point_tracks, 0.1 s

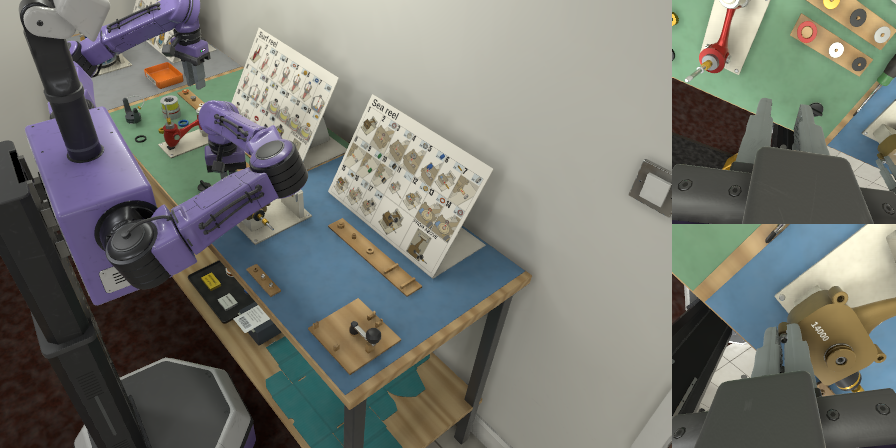R -271 -92 1489, 0 74 67, 98 -12 13, 8. L -388 -394 1610, 0 74 67, 82 38 -42, 24. Base. Camera 1043, 0 -74 -67
0: (223.4, 148.6, 1.409)
1: (224.0, 188.0, 1.488)
2: (234.9, 186.7, 1.491)
10: (187.8, 40.0, 1.529)
11: (200.8, 83.4, 1.601)
12: (189.4, 78.9, 1.619)
base: (0.000, 0.000, 0.000)

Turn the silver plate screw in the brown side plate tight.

0: (223.1, 147.7, 1.410)
1: (225.8, 185.5, 1.494)
2: (232.4, 187.6, 1.487)
10: (187.8, 40.0, 1.530)
11: (200.7, 83.3, 1.601)
12: (189.3, 78.9, 1.620)
